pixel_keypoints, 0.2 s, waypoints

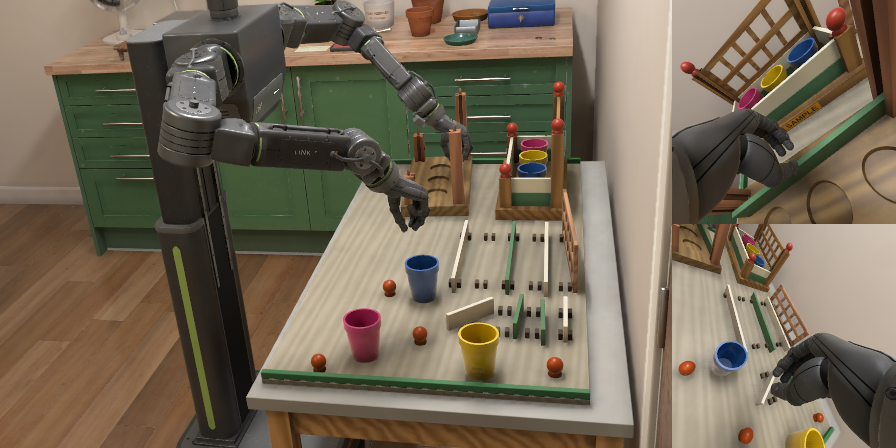R 137 1 1574, 10 90 43, 90 -27 35, 6, tips 12 30 104, 20 49 105, 5 49 106, -8 34 55, -18 33 50. L 315 -173 2187, 11 90 42, -99 6 13, 13, tips 13 -27 103, 20 -53 104, 5 -53 104, -8 -34 55, -18 -33 49. Base. Camera 910, -10 -90 -43

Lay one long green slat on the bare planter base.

R567411500564503499578496501t500500500i500500501m500500500r500500500l500500500 L616335500610401500627399500t499505502i500496501m500497501r500500501l500500501 B500500500
